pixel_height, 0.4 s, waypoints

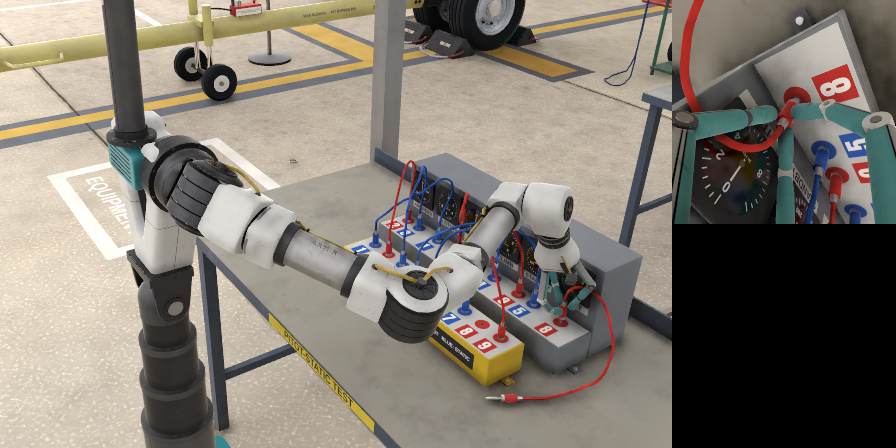R 487 904 1262, 30 93 22, -88 18 43, 16, tips 0 -14 198, 13 7 199, -12 9 199. Base. Camera 1020, 0 49 87, 100 -1 0

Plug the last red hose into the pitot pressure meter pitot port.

R564299129497501503502t500498501i500501500m498500501 B500500500
